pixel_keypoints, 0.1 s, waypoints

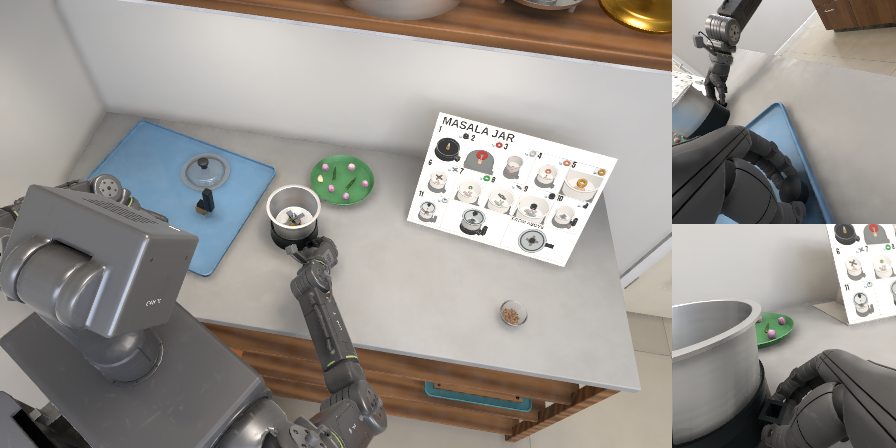R -60 57 1226, -46 -9 89, 80 -48 36, 16, tips 13 23 104, 19 52 106, 5 52 105, -8 36 47, -18 35 43. L -444 55 1212, -5 55 84, -97 -24 10, 19, tips 12 -23 104, 20 -54 106, 5 -54 105, -8 -34 53, -17 -33 48. Base. Camera 1082, 5 -55 -83

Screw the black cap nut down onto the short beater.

R497542500472535502479529498t503519494i499490497m500493497r500500500l501499501 L310487490319526490327529491t502490498i499506498m500504499r500500498l500500499 B500500500
